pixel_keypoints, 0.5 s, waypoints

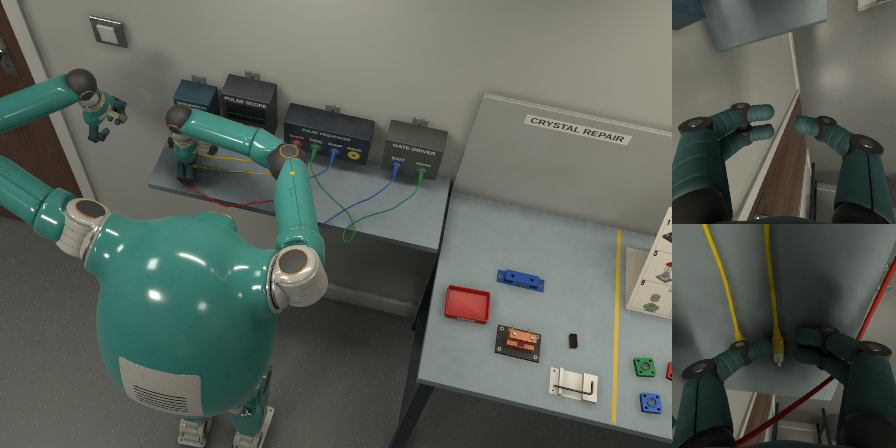R -395 -153 2007, -6 45 89, -14 88 -45, 22, tips 0 -20 129, 12 19 131, -12 19 130. L -581 -250 1893, 0 29 96, -47 85 -25, 19, tips 0 18 130, 12 -17 130, -12 -17 131. Base. Camera 1650, 6 -53 -85

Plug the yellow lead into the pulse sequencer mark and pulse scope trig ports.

R351379505359408504354430500t500500500i500500500m500500500 L261324500273361501279347499t500500500i500499500m500500500
